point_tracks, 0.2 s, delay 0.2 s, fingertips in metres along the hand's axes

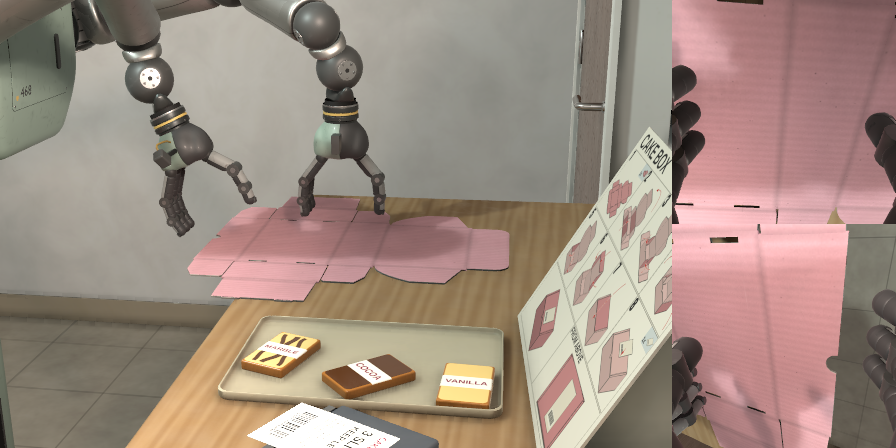R -199 -24 1542, 42 89 19, -89 36 27, 106, tips 0 -63 145, 23 61 146, 0 61 147, -23 61 147. L 12 -34 1605, 3 95 31, 98 3 -18, 106, tips 0 63 145, 23 -61 147, 0 -61 147, -23 -61 147. Base. Camera 508, -2 -95 -30
0: (180.7, 142.4, 1.519)
1: (247.0, 194.0, 1.525)
2: (181.4, 222.3, 1.559)
3 thumb: (0.000, -0.063, 0.145)
4 index: (0.023, 0.061, 0.146)
5 middle: (0.000, 0.061, 0.147)
6 ring: (-0.023, 0.061, 0.147)
10: (340.2, 134.5, 1.567)
11: (378.4, 204.4, 1.593)
12: (305.8, 202.2, 1.616)
13 thumb: (0.000, 0.063, 0.145)
14 index: (0.023, -0.061, 0.147)
15 middle: (0.000, -0.061, 0.147)
16 ring: (-0.023, -0.061, 0.147)
base: (0.000, 0.000, 0.000)

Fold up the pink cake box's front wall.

0: (180.4, 136.5, 1.516)
1: (243.9, 189.5, 1.524)
2: (183.9, 215.5, 1.555)
3 thumb: (0.000, -0.058, 0.145)
4 index: (0.023, 0.054, 0.146)
5 middle: (0.000, 0.054, 0.147)
6 ring: (-0.023, 0.057, 0.147)
10: (340.2, 135.3, 1.569)
11: (375.6, 205.0, 1.595)
12: (308.8, 203.0, 1.617)
13 thumb: (0.000, 0.060, 0.145)
14 index: (0.023, -0.058, 0.147)
15 middle: (0.000, -0.058, 0.147)
16 ring: (-0.023, -0.058, 0.147)
